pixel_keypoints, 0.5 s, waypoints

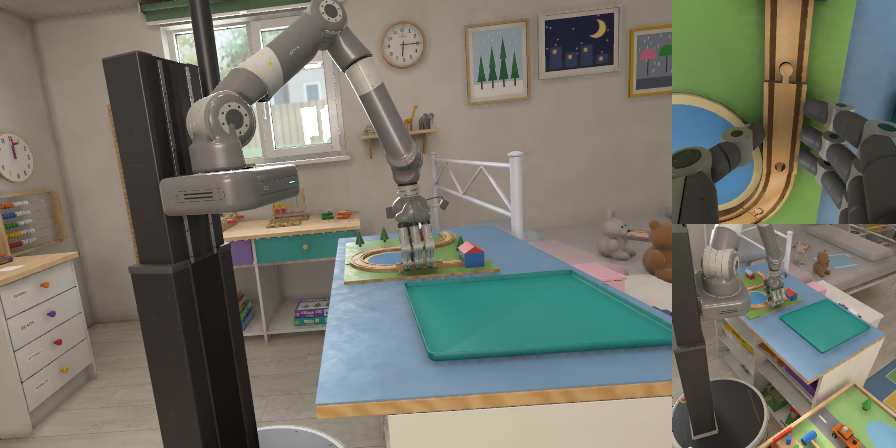R 219 94 1119, 14 98 17, -4 17 -98, 35, tips 0 -32 176, 30 27 178, 0 27 178, -30 27 178. Base. Camera 1121, -10 -98 -17

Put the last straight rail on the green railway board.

R577487500578548494580554507t500510497i500496498m500494499r500496498 B500500500
